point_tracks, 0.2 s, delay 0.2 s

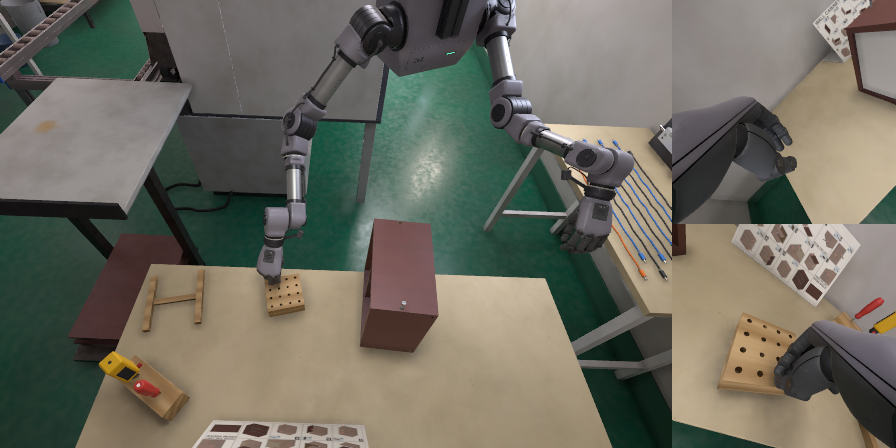R -199 186 1154, -3 61 79, -16 78 -61, 0, tips 15 40 123, 21 52 125, 5 48 123, -12 42 58, -28 40 52. L 629 50 924, -4 64 77, 27 -74 62, 16, tips 15 -31 124, 22 -62 125, 5 -62 125, -12 -63 122, -32 -64 110. Base. Camera 1855, 3 -61 -79
0: (272.9, 259.0, 1.060)
1: (277.6, 275.0, 1.161)
2: (276.1, 280.1, 1.148)
3: (0.015, 0.040, 0.123)
4: (0.021, 0.052, 0.125)
5: (0.005, 0.048, 0.123)
6: (-0.012, 0.042, 0.058)
7: (-0.028, 0.040, 0.052)
10: (592.6, 212.2, 0.832)
11: (564.0, 236.2, 0.935)
12: (566.1, 246.4, 0.913)
13: (0.015, -0.031, 0.124)
14: (0.022, -0.062, 0.125)
15: (0.005, -0.062, 0.125)
16: (-0.012, -0.063, 0.122)
17: (-0.032, -0.064, 0.110)
base: (0.000, 0.000, 0.000)

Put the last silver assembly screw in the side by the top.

0: (273.0, 258.9, 1.061)
1: (277.7, 274.8, 1.163)
2: (276.1, 279.9, 1.150)
3: (0.017, 0.056, 0.117)
4: (0.020, 0.043, 0.121)
5: (0.005, 0.042, 0.121)
6: (-0.012, 0.042, 0.056)
7: (-0.028, 0.040, 0.051)
10: (592.4, 212.2, 0.832)
11: (563.8, 236.0, 0.936)
12: (565.9, 246.4, 0.913)
14: (0.021, -0.062, 0.126)
15: (0.005, -0.062, 0.126)
16: (-0.013, -0.063, 0.122)
17: (-0.031, -0.064, 0.110)
